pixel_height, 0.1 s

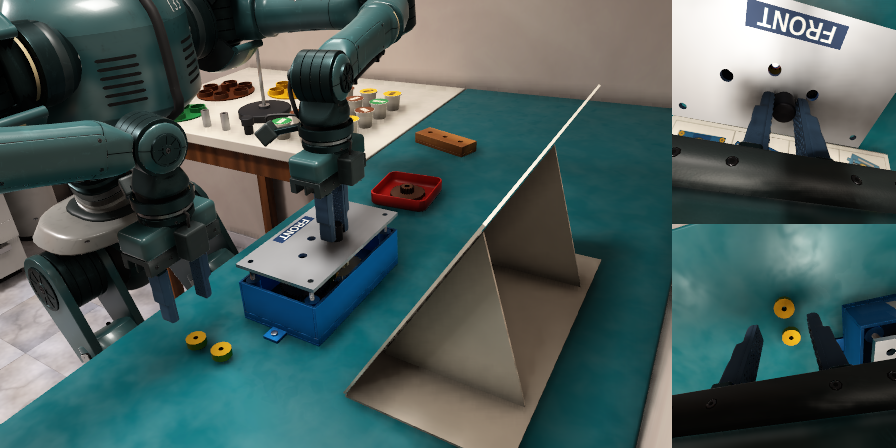R -216 411 568, -1 100 1, 54 0 84, 46. L -29 380 674, 0 100 0, 54 0 84, 21. Base. Camera 487, -3 49 87, 100 7 0

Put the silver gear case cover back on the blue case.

R186298077 L332227106500500501492 B500500500
